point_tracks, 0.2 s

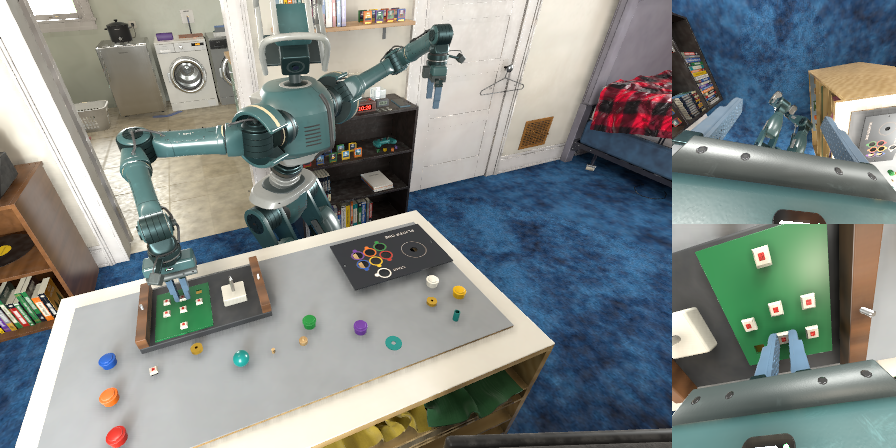R -389 179 909, 3 82 57, -94 22 -27, 14. L 345 -444 1290, 2 81 58, -2 58 -81, 110. Base. Camera 1573, -2 -81 -58
0: (166.7, 257.5, 0.840)
1: (188.0, 292.0, 0.913)
2: (173.7, 295.8, 0.904)
10: (436.1, 62.9, 1.220)
11: (435.2, 104.5, 1.237)
12: (428.0, 93.6, 1.343)
base: (0.000, 0.000, 0.000)

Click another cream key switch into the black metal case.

0: (167.2, 261.0, 0.843)
1: (185.7, 295.5, 0.916)
2: (177.3, 297.8, 0.910)
10: (436.1, 62.8, 1.218)
11: (435.1, 104.5, 1.234)
12: (427.9, 93.5, 1.340)
